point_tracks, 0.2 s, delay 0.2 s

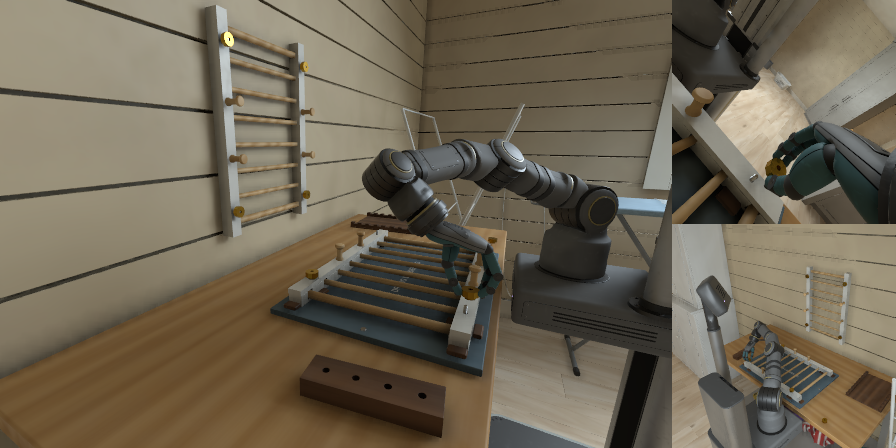R 208 100 507, 14 97 19, 91 -5 -41, 20, tips 12 22 105, 20 54 106, 5 55 105. Base. Camera 309, 0 -97 -24
0: (464.5, 211.4, 0.484)
1: (455.9, 287.2, 0.515)
2: (484.0, 287.9, 0.499)
3: (0.012, 0.022, 0.105)
4: (0.020, 0.054, 0.106)
5: (0.005, 0.055, 0.105)
base: (0.000, 0.000, 0.000)

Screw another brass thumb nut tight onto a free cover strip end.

0: (463.9, 211.2, 0.486)
1: (459.8, 286.9, 0.514)
2: (477.7, 287.4, 0.504)
3: (0.015, 0.031, 0.103)
4: (0.019, 0.048, 0.105)
5: (0.005, 0.053, 0.104)
